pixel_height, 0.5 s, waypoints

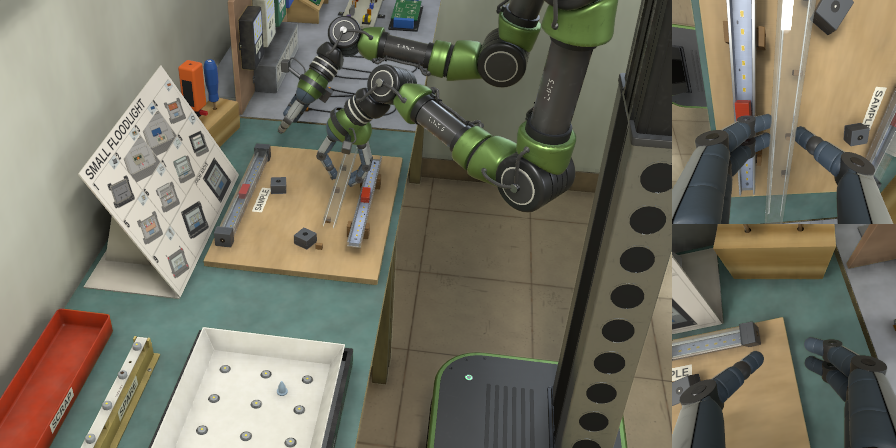R -114 970 1691, -50 85 15, 29 0 96, 44, tips 0 -31 145, 12 30 146, -12 30 146. L 11 968 1463, -11 99 2, -98 -11 17, 20, tips 0 18 144, 12 -19 146, -12 -19 146. Base. Camera 1062, 0 60 80, 100 0 0

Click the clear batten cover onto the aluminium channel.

R287120092500500500501t500500500i500500500m500500500 L351178088500500501485t500471486i500525489m500526488 B500500500
